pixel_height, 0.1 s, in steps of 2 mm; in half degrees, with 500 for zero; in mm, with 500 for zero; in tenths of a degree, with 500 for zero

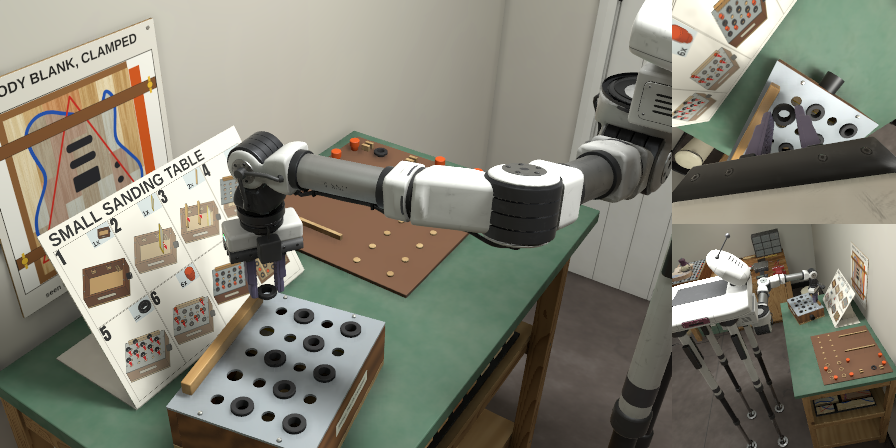R -110 758 933, 0 100 1, 94 0 35, 30. Base. Camera 1758, 0 57 82, 100 0 0

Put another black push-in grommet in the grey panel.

R252307500499497500470
